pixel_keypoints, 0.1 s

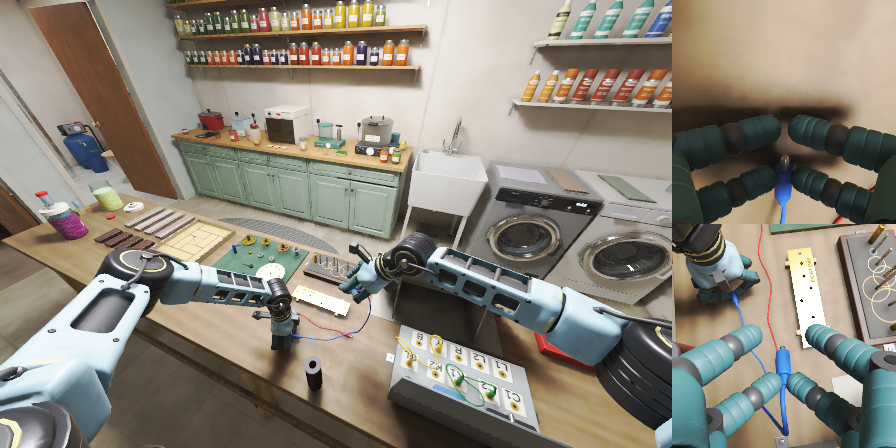R 41 163 592, -49 48 73, 51 -53 68, 27, tips 19 -22 131, 19 22 131, -19 9 128, -19 -9 128. L -156 368 729, 1 81 58, 12 -58 80, 3, tips 19 10 109, 19 -9 109, -19 -12 110, -19 12 110. Base. Camera 729, 0 -81 -59

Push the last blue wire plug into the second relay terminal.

R551569511523608505531589506i500500500m500493496r500507497 L450622473462649475458664464t500500500i500499501m500501499r500496500 B500500500
